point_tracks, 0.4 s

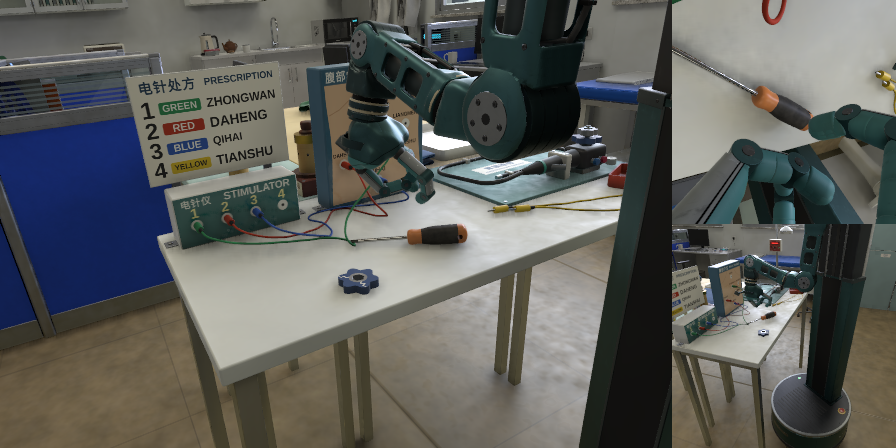R 121 -36 765, 53 77 37, 85 -51 -14, 43, tips 0 28 106, 26 15 136, -27 15 137. Base. Camera 348, -7 -92 -39
0: (373.4, 138.9, 0.721)
1: (393.5, 210.8, 0.770)
2: (427.4, 190.5, 0.761)
3: (0.000, 0.028, 0.106)
4: (0.026, 0.015, 0.136)
5: (-0.027, 0.015, 0.137)
base: (0.000, 0.000, 0.000)

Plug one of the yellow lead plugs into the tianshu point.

0: (381.9, 166.1, 0.740)
1: (396.0, 236.4, 0.788)
2: (431.0, 219.3, 0.779)
3: (0.000, 0.030, 0.106)
4: (0.027, 0.015, 0.136)
5: (-0.027, 0.016, 0.137)
